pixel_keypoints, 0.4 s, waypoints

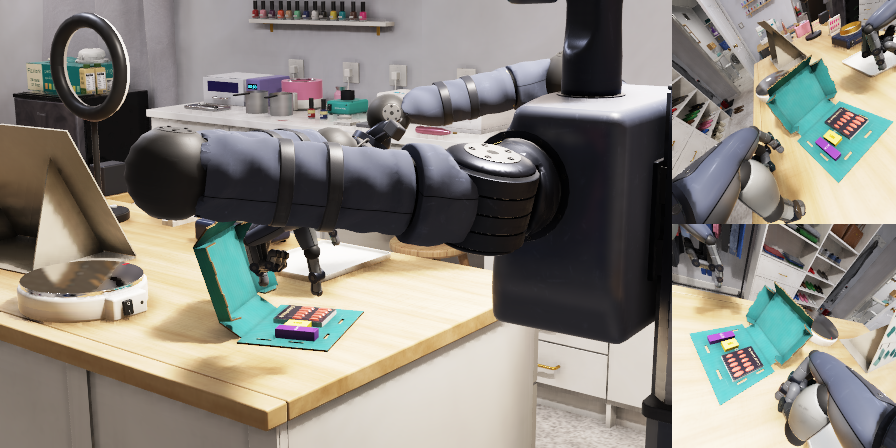R -1 23 1793, 6 100 6, -98 7 -21, 0, tips 21 44 80, 18 47 124, 6 43 74, -10 40 67, -22 39 60. L -64 79 1503, 11 92 37, 84 11 -53, 49, tips 15 -3 124, 15 -91 125, 6 -44 75, -10 -40 66, -21 -39 60. Base. Camera 538, -2 -97 -23

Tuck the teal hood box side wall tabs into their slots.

R495410500505519500493520500t500501501i499500500m501500500r500500500l500500501 L441463500469589503436580497t558428470i509457481m497424545r495451549l492475537 B500500500
